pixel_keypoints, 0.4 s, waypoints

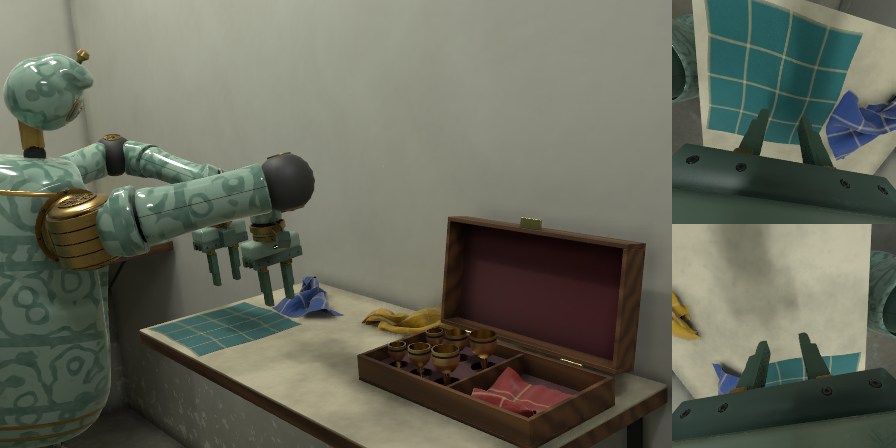R -112 143 1629, 14 96 23, -78 25 -57, 38. L -240 116 1802, 12 96 24, 79 -24 57, 38. Base. Camera 586, -8 -97 -21

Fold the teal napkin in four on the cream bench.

R412544556431620553408632554 L366522552383592549361601549 B500500500
